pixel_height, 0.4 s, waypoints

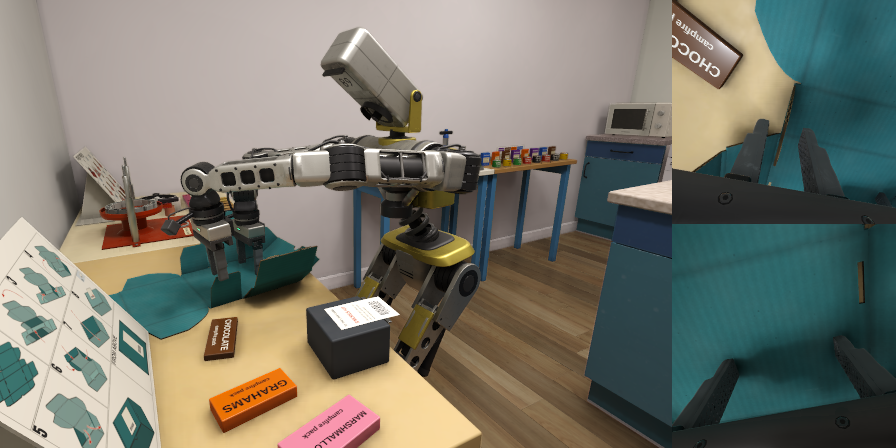R -244 417 995, -1 100 -1, -61 0 79, 92. L -262 347 788, 6 100 5, -60 0 80, 30. Base. Camera 432, 0 29 96, 100 2 0

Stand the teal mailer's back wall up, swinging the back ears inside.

R250266005501499499501 L217286050499500501500 B500500500
